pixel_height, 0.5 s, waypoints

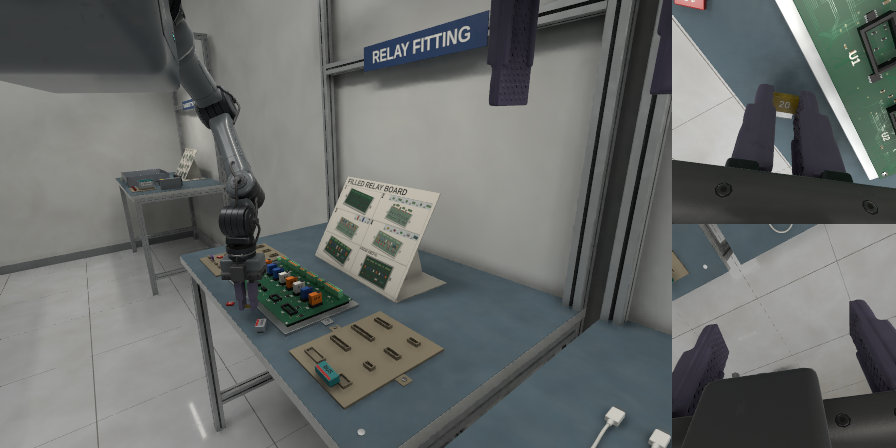R 146 -19 228, 0 100 0, 34 0 -94, 94. L -229 413 772, 0 100 0, 100 0 -9, 18. Base. Camera 443, -1 28 96, 100 4 0

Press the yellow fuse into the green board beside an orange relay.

R577079462 L245303028500399500482 B500500500
